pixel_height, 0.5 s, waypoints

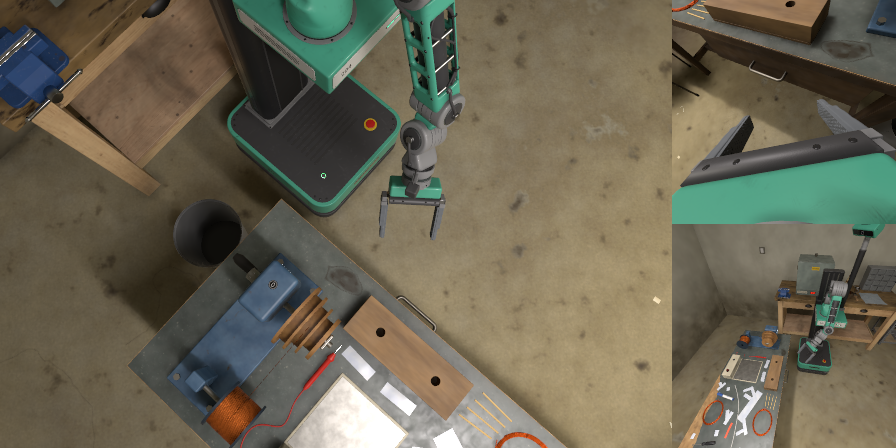R 171 1119 196, -3 76 -65, -100 0 5, 110. Camera 1265, 0 98 19, 100 0 0

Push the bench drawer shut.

done
